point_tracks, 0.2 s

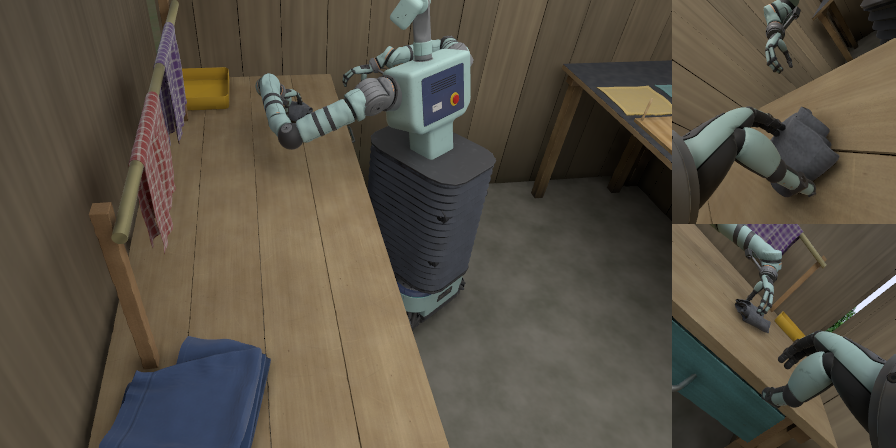R 66 -592 2256, -45 72 53, -88 -25 -40, 40, tips 13 13 104, 18 66 105, 4 66 105. L -173 -470 2138, 10 62 78, -56 68 -47, 78, tips 13 6 104, 18 -84 105, 3 -84 105. Base. Camera 1893, 4 -75 -66
0: (363.7, 60.7, 2.192)
1: (356.4, 87.8, 2.268)
2: (344.2, 82.8, 2.244)
3: (0.013, 0.013, 0.104)
4: (0.018, 0.066, 0.105)
5: (0.004, 0.066, 0.105)
10: (287.5, 83.6, 2.045)
11: (285.3, 114.9, 2.115)
12: (299.7, 101.0, 2.161)
13: (0.013, 0.006, 0.104)
14: (0.018, -0.084, 0.105)
15: (0.003, -0.084, 0.105)
base: (0.000, 0.000, 0.000)

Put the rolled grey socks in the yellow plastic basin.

0: (363.7, 60.7, 2.192)
1: (356.4, 87.9, 2.268)
2: (344.2, 82.8, 2.244)
3: (0.013, 0.012, 0.105)
5: (0.004, 0.066, 0.106)
10: (288.2, 85.1, 2.050)
11: (286.1, 116.1, 2.122)
12: (300.3, 102.0, 2.167)
